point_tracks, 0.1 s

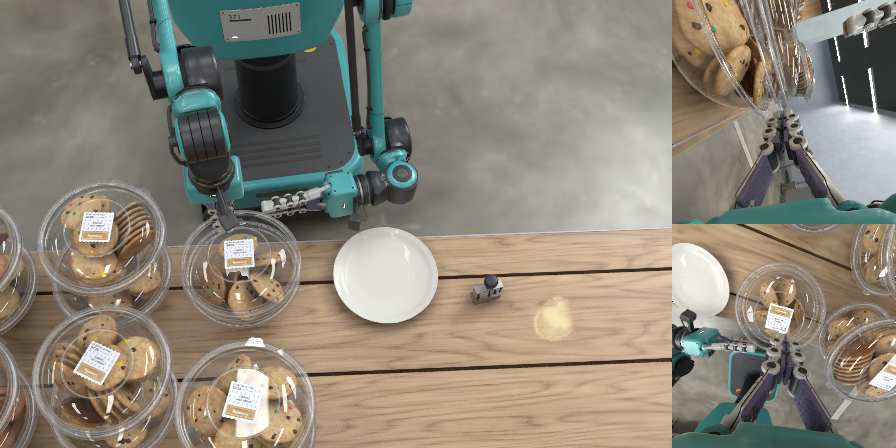R -184 -3 1320, -1 46 89, -99 13 -7, 0. L -122 -30 1511, -97 20 -16, 4 -53 -85, 0. Camera 1435, 0 -47 -89
0: (214.2, 184.6, 1.214)
1: (229.5, 220.7, 1.321)
2: (217.4, 222.2, 1.320)
10: (331.7, 195.2, 1.530)
11: (270.1, 204.3, 1.502)
12: (270.5, 210.1, 1.519)

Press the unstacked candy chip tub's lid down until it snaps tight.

0: (223.1, 201.3, 1.250)
1: (237.3, 235.1, 1.357)
2: (225.5, 236.6, 1.355)
10: (331.3, 198.9, 1.543)
11: (270.2, 209.2, 1.518)
12: (270.8, 214.5, 1.535)
